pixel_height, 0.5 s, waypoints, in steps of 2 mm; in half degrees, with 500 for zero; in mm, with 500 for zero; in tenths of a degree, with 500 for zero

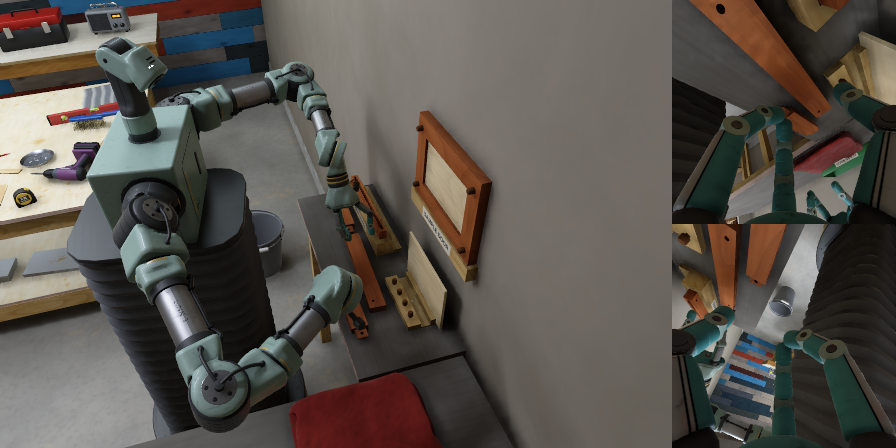R -66 872 761, -14 76 63, -98 0 -22, 37, tips 0 -62 147, 7 4 147, -8 4 147. L -9 924 1021, 16 92 -37, 99 -14 7, 36, tips 0 62 147, 7 -4 147, -7 -4 147. Base. Camera 1841, -3 65 76, 100 5 0

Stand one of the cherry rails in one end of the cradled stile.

R326293484500500500499t500500500i500500500m500500500 L339294431466479502499t500500500i499500500m501500500 B500500500
